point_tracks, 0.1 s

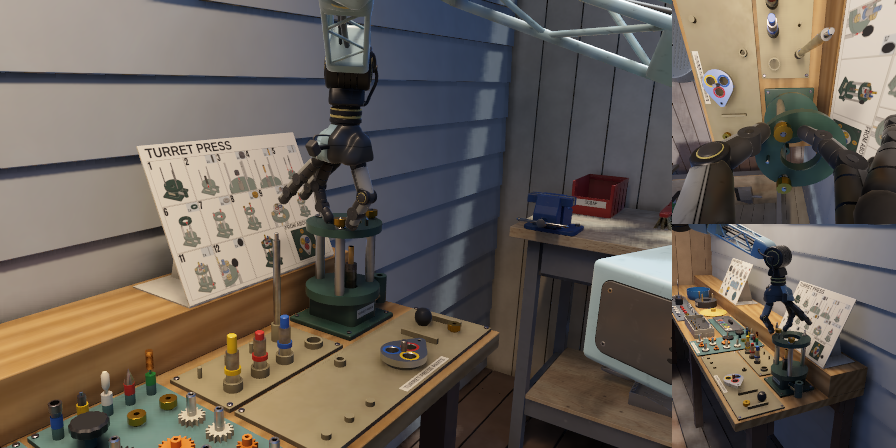R 8 -18 1133, -6 96 27, -75 -22 62, 36, tips 0 -31 176, 30 125 157, 0 28 178, -30 125 157. Camera 488, 2 -97 -24
0: (342.6, 152.3, 1.101)
1: (350.0, 216.9, 1.116)
2: (328.2, 210.9, 1.150)
3: (0.000, -0.031, 0.176)
4: (0.030, 0.125, 0.157)
5: (0.000, 0.028, 0.178)
6: (-0.030, 0.125, 0.157)

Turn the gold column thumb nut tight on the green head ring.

0: (343.3, 151.7, 1.103)
1: (352.5, 215.4, 1.125)
2: (325.7, 211.3, 1.143)
3: (0.000, -0.030, 0.176)
4: (0.030, 0.125, 0.156)
6: (-0.030, 0.125, 0.156)
